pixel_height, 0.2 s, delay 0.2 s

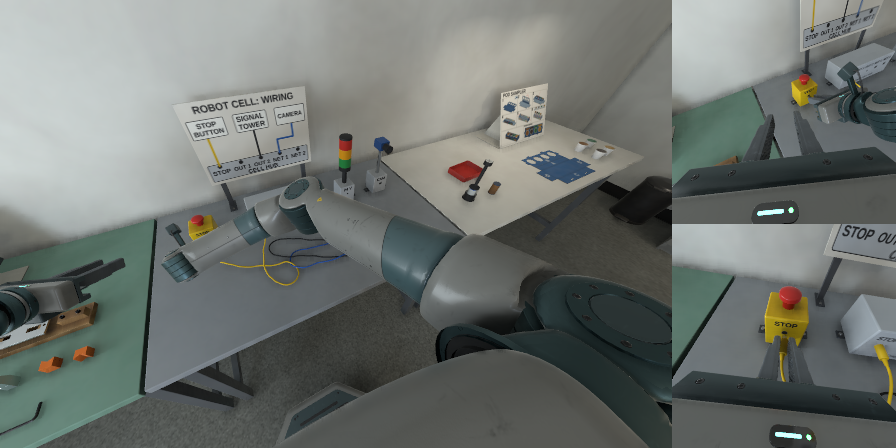R -453 618 483, -34 60 72, 90 0 43, 14. L -543 460 292, -9 57 82, 99 0 11, 36. Base. Head -26 47. Camera 679, 0 73 68, 100 0 0

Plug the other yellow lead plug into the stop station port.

R204240061499500500486
